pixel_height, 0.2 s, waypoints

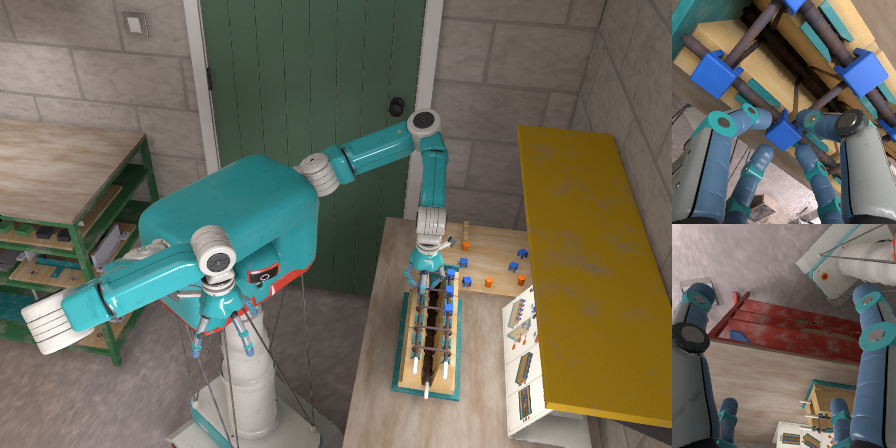R -206 919 810, 0 100 1, 68 -1 73, 126, tips 0 -73 123, 72 0 123, 0 72 123, -72 0 123. L 249 1136 1174, 1 100 0, 99 -1 -17, 31, tips 0 22 123, 22 0 123, 0 -22 123, -22 0 124. Base. Camera 1287, 1 62 78, 100 -1 0

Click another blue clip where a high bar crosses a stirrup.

R225330369r500500500 L422283151500500500491t500495500i495500500m500505500r506500500 B500500500
